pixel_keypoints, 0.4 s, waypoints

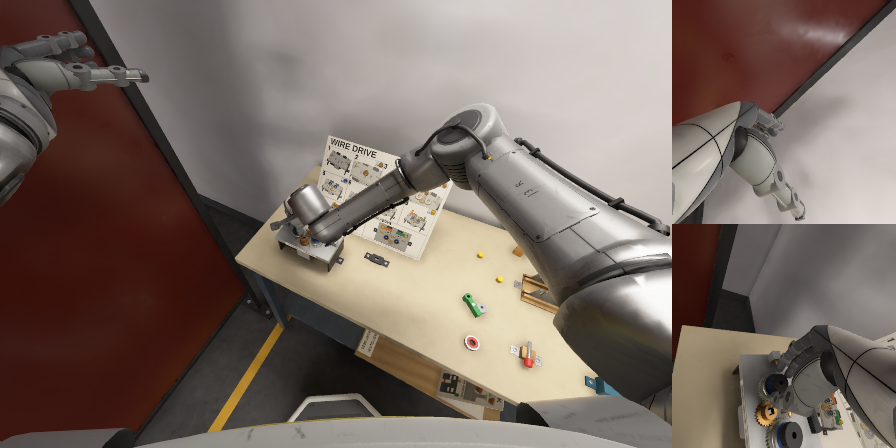R -119 7 826, 1 62 79, -41 -72 57, 30, tips 15 28 134, 26 74 135, 7 73 135, -11 43 67. L -314 -227 365, 51 -61 61, 85 45 -27, 104, tips 9 10 133, 25 -112 135, 6 -113 135, -11 -113 131. Base. Camera 781, 0 -62 -78

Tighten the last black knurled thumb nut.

R456461501465507507456497493t500500500i500499500m500500500r500500503 L157288502299271502243232501 B500500500
